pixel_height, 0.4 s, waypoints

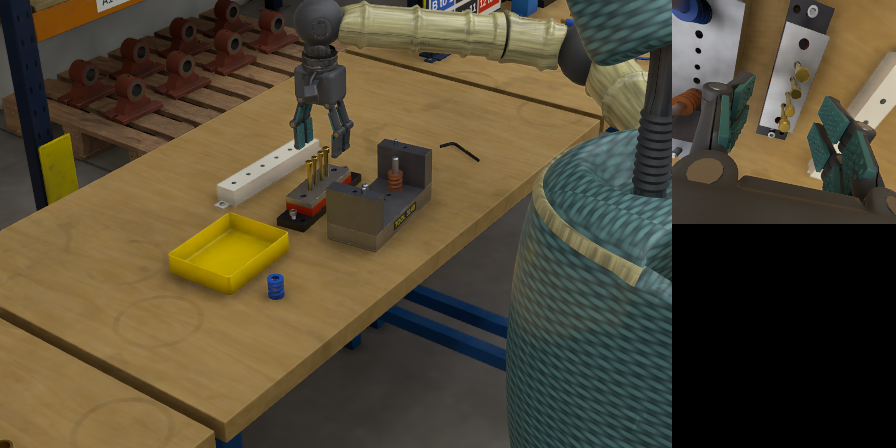R -50 920 1843, -1 100 -1, -87 0 49, 65. Base. Camera 1051, -1 51 86, 100 3 0

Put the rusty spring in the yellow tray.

R363132151500500499484 B500500500
